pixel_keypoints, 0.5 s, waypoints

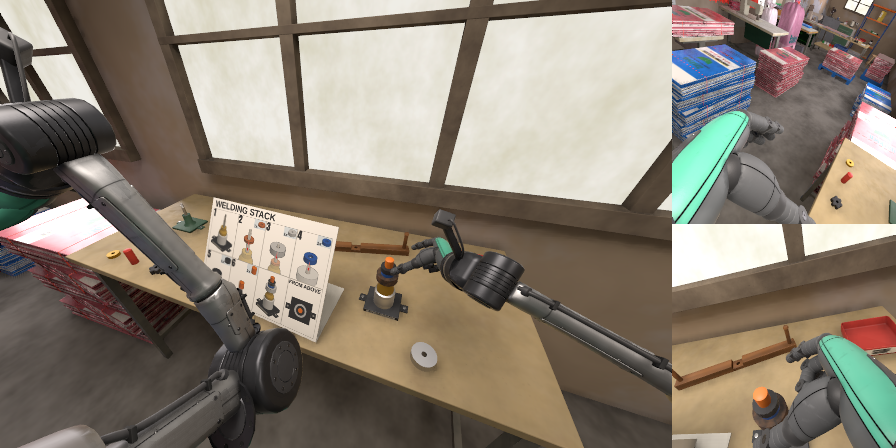R 167 81 529, -56 31 77, 64 -43 64, 65, tips 15 -8 124, 16 101 125, 6 43 74, -10 40 67, -21 39 59. L -420 -34 322, -42 14 90, 85 -30 44, 96, tips 15 12 123, 21 -106 124, 4 -106 125, -13 -107 122, -28 -104 102. Base. Camera 567, -1 -84 -54

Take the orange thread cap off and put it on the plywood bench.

R597538607550561614560546567t500526500i500475500m500500500r500500500l500500500 L129420504263450503151480502 B500500501
